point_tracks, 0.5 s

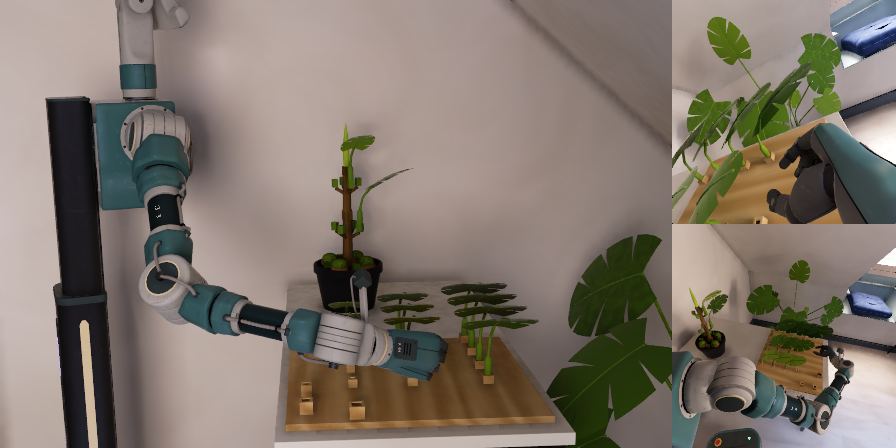R 152 217 1449, 23 25 94, 97 6 -25, 16, tips 15 25 124, 15 69 126, 7 44 74, -10 40 66, -21 39 59. Base. Camera 594, -2 -98 -19
0: (413.6, 340.5, 1.337)
1: (413.1, 348.1, 1.454)
2: (433.8, 350.1, 1.445)
3: (0.015, 0.025, 0.124)
4: (0.015, 0.069, 0.126)
5: (0.007, 0.044, 0.074)
6: (-0.010, 0.040, 0.066)
7: (-0.021, 0.039, 0.059)
base: (0.000, 0.000, 0.000)

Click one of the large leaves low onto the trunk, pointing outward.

0: (456.5, 347.8, 1.391)
1: (462.6, 358.0, 1.504)
2: (482.3, 361.2, 1.490)
3: (0.015, 0.026, 0.124)
4: (0.015, 0.068, 0.125)
5: (0.007, 0.044, 0.073)
7: (-0.022, 0.039, 0.059)
